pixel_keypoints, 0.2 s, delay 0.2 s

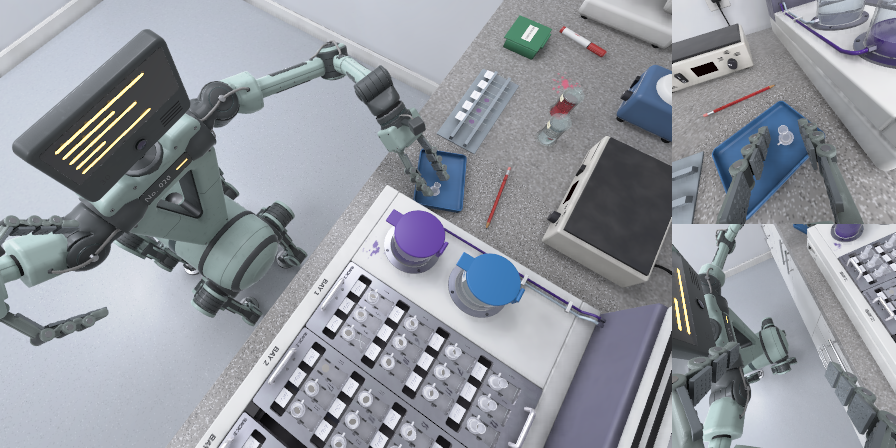R -344 63 492, 36 -5 93, 38 92 -10, 116. L 217 -97 788, 58 74 33, -70 67 -25, 44. Camera 676, -2 -37 -93

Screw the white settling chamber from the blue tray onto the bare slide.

R145594500 L569372505588451504605424504
